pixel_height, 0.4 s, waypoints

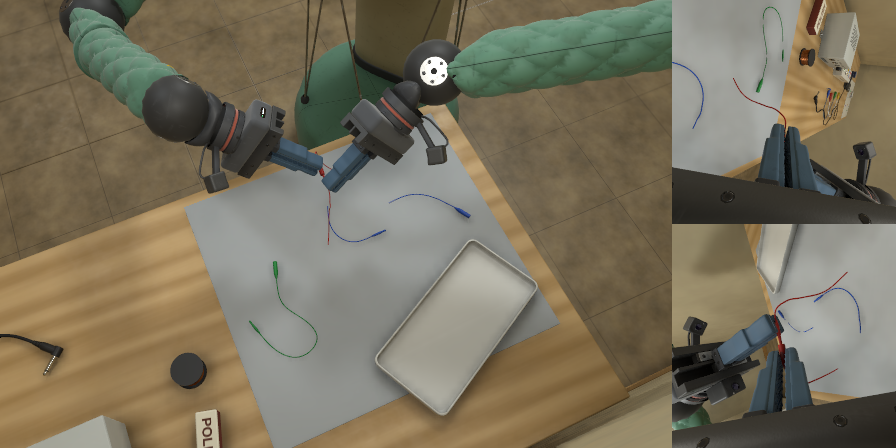R -46 773 462, 85 51 -11, -52 84 -14, 5. L -13 775 433, -68 53 -51, -51 -84 -19, 3. Camera 914, -1 90 43, 100 1 0

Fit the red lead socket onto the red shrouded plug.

R311163141500500500495 L331176140500500500497
